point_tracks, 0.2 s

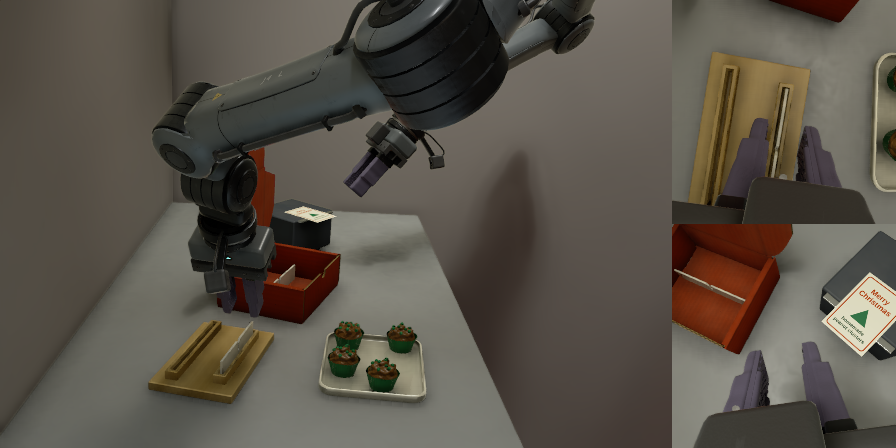R 37 -71 1274, -66 75 4, -28 -30 91, 30. L -124 103 923, 3 74 67, 97 12 -19, 26. Base. Camera 475, 6 -95 -30
0: (398.6, 134.5, 1.268)
1: (359.2, 187.6, 1.251)
2: (350.9, 180.7, 1.296)
10: (229.3, 234.7, 0.843)
11: (258.3, 303.4, 0.919)
12: (225.1, 298.4, 0.927)
base: (0.000, 0.000, 0.000)

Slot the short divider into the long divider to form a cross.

0: (398.5, 134.5, 1.268)
1: (359.2, 187.5, 1.251)
2: (350.8, 180.7, 1.296)
10: (229.3, 237.3, 0.844)
11: (258.1, 305.7, 0.920)
12: (225.1, 300.7, 0.929)
